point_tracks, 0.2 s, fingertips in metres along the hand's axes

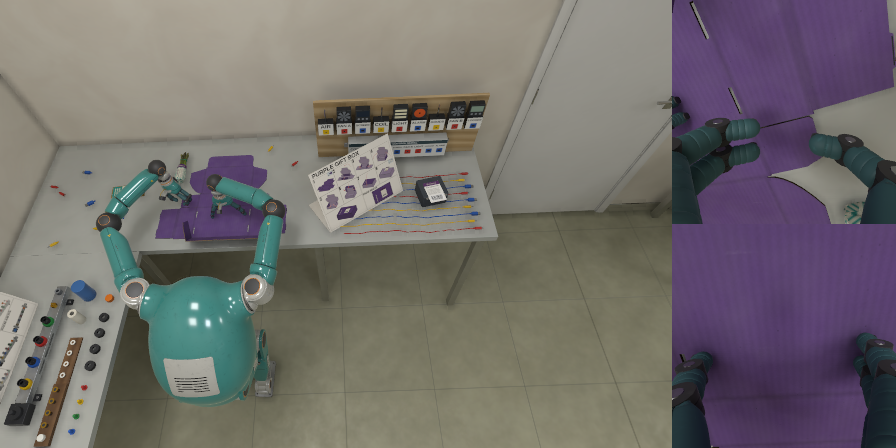R -508 -49 2006, 3 54 84, -100 4 1, 126, tips 0 -76 145, 12 74 147, -12 74 147. L -726 -102 2005, 17 58 80, -92 -19 33, 40, tips 0 29 130, 12 -27 131, -12 -28 131. Base. Camera 1646, -4 -55 -83
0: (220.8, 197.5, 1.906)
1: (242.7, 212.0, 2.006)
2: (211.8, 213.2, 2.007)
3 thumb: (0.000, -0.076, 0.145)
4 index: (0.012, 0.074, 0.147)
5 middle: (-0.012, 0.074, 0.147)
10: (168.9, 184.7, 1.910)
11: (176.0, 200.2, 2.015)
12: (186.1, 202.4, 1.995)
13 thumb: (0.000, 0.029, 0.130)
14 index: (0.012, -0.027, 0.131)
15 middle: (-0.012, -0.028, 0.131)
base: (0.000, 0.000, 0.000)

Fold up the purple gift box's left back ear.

0: (221.4, 199.9, 1.921)
1: (242.5, 214.2, 2.019)
2: (213.8, 215.7, 2.022)
3 thumb: (0.000, -0.068, 0.148)
4 index: (0.012, 0.071, 0.148)
5 middle: (-0.012, 0.072, 0.147)
10: (170.7, 183.5, 1.948)
11: (177.6, 199.4, 2.052)
12: (188.9, 199.1, 2.039)
14 index: (0.012, -0.027, 0.130)
